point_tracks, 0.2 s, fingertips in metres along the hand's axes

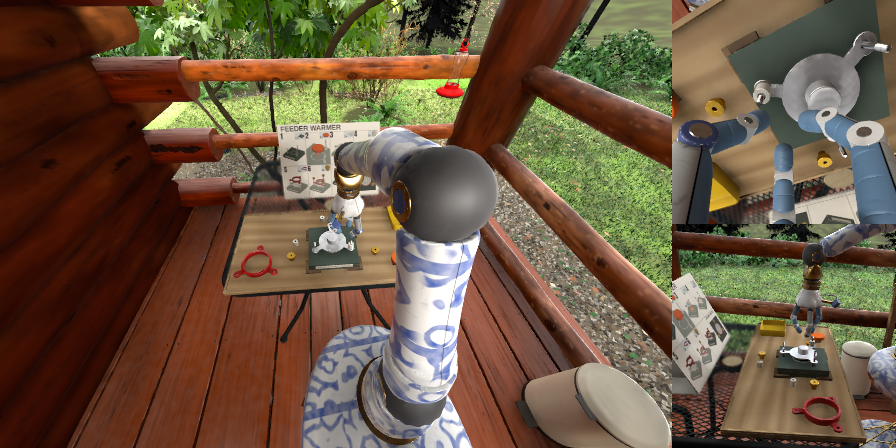R 33 16 707, 0 67 74, -64 -57 51, 30, tips 0 -23 146, 19 12 146, -20 11 146. Camera 1378, 0 -69 -73
0: (346.8, 199.8, 0.618)
1: (350.7, 232.8, 0.694)
2: (340.3, 223.7, 0.720)
3 thumb: (0.000, -0.023, 0.146)
4 index: (0.019, 0.012, 0.146)
5 middle: (-0.020, 0.011, 0.146)

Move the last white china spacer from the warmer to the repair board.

0: (351.8, 208.3, 0.613)
1: (355.4, 240.9, 0.688)
2: (344.7, 231.6, 0.714)
3 thumb: (0.000, -0.023, 0.147)
4 index: (0.019, 0.011, 0.146)
5 middle: (-0.019, 0.011, 0.146)
